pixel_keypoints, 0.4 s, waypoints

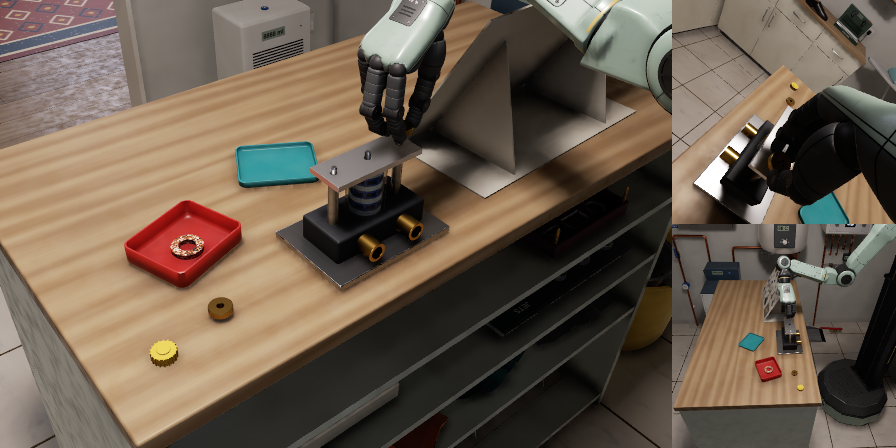R 86 -132 926, -2 78 62, -70 43 -56, 19, tips 20 36 148, 32 75 150, 8 74 149, -14 52 68. Camera 628, 2 -78 -62

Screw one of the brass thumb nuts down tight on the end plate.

R571227507571351502558361511t502521493i498489496m500490496r500500500
